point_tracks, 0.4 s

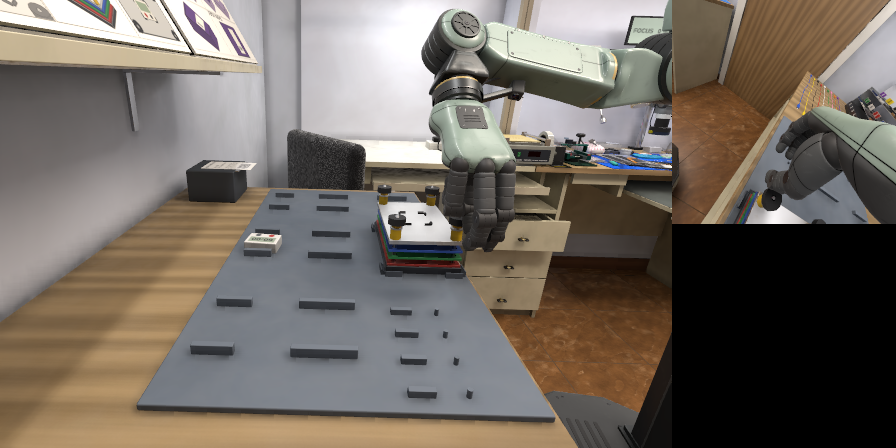R 179 7 510, -2 93 36, 1 36 -93, 33, tips 27 31 149, 31 83 150, 8 84 150, -13 48 80. Base. Camera 281, 3 -93 -36
0: (485.7, 136.2, 0.467)
1: (464.5, 221.4, 0.534)
2: (478.2, 236.5, 0.485)
3: (0.027, 0.031, 0.149)
4: (0.031, 0.083, 0.150)
5: (0.008, 0.084, 0.150)
6: (-0.013, 0.048, 0.080)
base: (0.000, 0.000, 0.000)

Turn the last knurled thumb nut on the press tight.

0: (465.6, 132.8, 0.497)
1: (447.6, 213.9, 0.565)
2: (459.4, 227.6, 0.514)
3: (0.017, 0.029, 0.148)
